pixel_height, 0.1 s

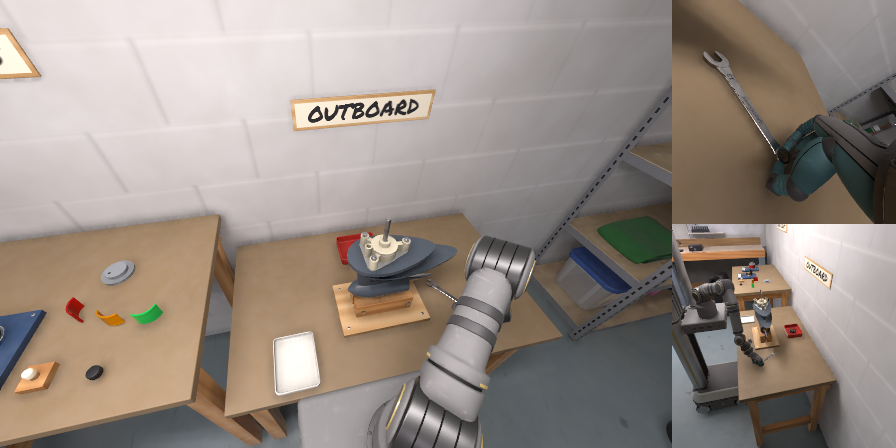R 444 821 436, 0 100 0, 51 0 86, 8, tips 14 24 90, 15 52 91, 5 37 59. Base. Head -12 44. Camera 818, 0 69 72, 100 0 0

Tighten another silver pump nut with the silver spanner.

R470311000500500500492t500505498i501495498m500500497 B500500500 E500500
